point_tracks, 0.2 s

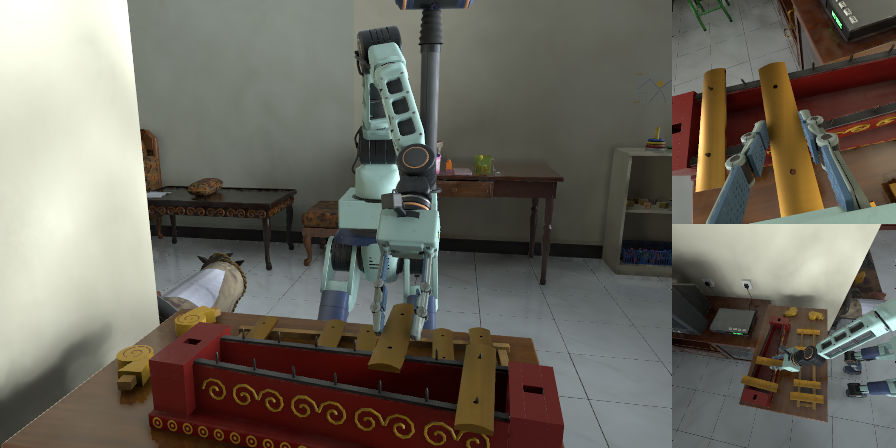R 93 148 776, -17 87 -45, -96 -5 27, 42. Base. Camera 1202, -1 -97 -23
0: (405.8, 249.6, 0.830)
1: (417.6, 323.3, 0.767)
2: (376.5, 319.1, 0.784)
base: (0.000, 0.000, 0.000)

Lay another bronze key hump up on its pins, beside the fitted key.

0: (427.9, 256.2, 0.790)
1: (433.6, 333.4, 0.729)
2: (405.1, 330.2, 0.741)
